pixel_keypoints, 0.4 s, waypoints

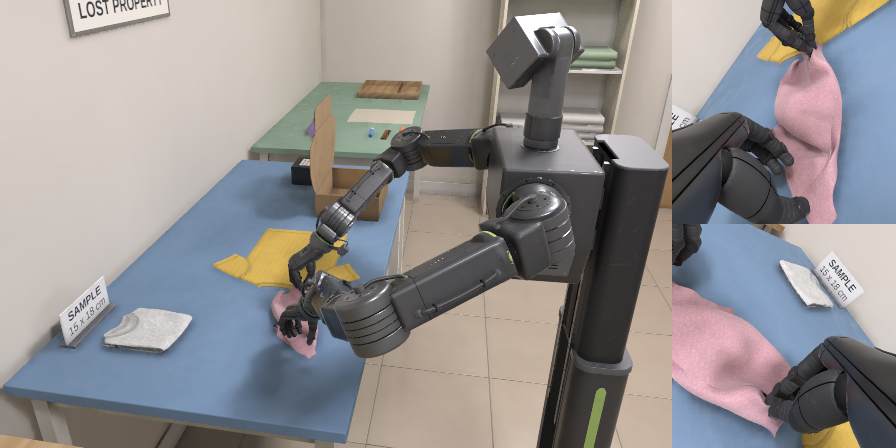R -85 163 1477, 0 91 42, -97 10 -21, 0, tips 12 36 104, 19 40 105, 3 40 106, -11 38 102, -24 40 92. L -73 252 1307, -2 89 46, 64 36 -68, 30, tips 12 -18 105, 18 -60 106, 3 -61 105, -11 -61 103, -23 -63 92. Base. Camera 821, -1 -91 -42

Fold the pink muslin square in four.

R468537487473599487465600488t506533479i496479488m502490494r500500500l500501500 L467612508476685508459668509t500500500i500500500m500500500r500500500l500500500 B500500500
